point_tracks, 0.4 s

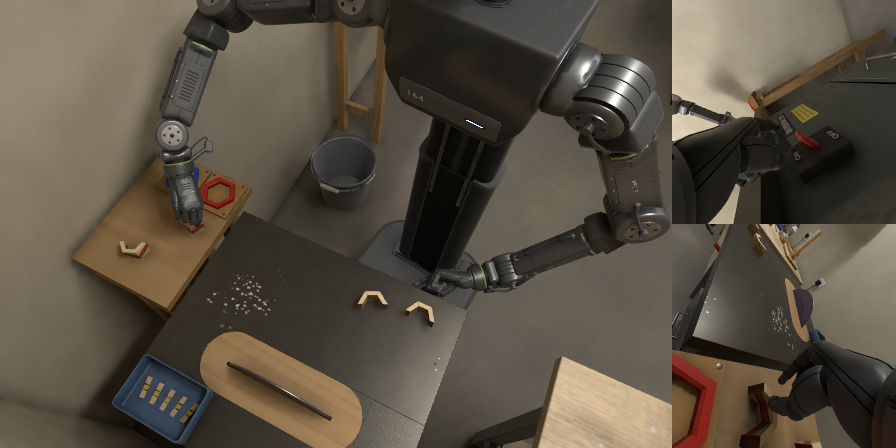R -328 -13 1072, -18 61 77, 44 75 -49, 9, tips 12 24 104, 13 55 106, 6 36 62, -8 33 55, -18 33 50. L 217 186 1103, -66 75 -10, 72 59 -35, 0, tips 28 -65 79, 24 -92 102, 4 -33 53, -8 -31 49, -19 -31 46. Base. Camera 1878, -2 -49 -87
0: (190.8, 182.2, 0.980)
1: (191.9, 212.8, 1.080)
2: (195.5, 222.1, 1.065)
3: (0.012, 0.024, 0.104)
4: (0.013, 0.055, 0.106)
5: (0.006, 0.036, 0.062)
6: (-0.008, 0.033, 0.055)
7: (-0.018, 0.033, 0.050)
10: (457.6, 262.7, 1.115)
11: (429.2, 303.4, 1.100)
12: (422.6, 297.9, 1.107)
13: (0.028, -0.065, 0.079)
14: (0.024, -0.092, 0.102)
15: (0.004, -0.033, 0.053)
16: (-0.008, -0.031, 0.049)
17: (-0.019, -0.031, 0.046)
base: (0.000, 0.000, 0.000)

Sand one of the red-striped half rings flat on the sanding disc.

0: (193.4, 189.4, 1.002)
1: (194.1, 218.6, 1.102)
2: (197.6, 227.8, 1.087)
4: (0.012, 0.055, 0.106)
5: (0.006, 0.037, 0.062)
6: (-0.008, 0.034, 0.055)
10: (457.6, 262.8, 1.115)
11: (429.1, 303.5, 1.100)
12: (422.5, 298.0, 1.107)
13: (0.028, -0.066, 0.079)
16: (-0.008, -0.032, 0.049)
17: (-0.018, -0.031, 0.046)
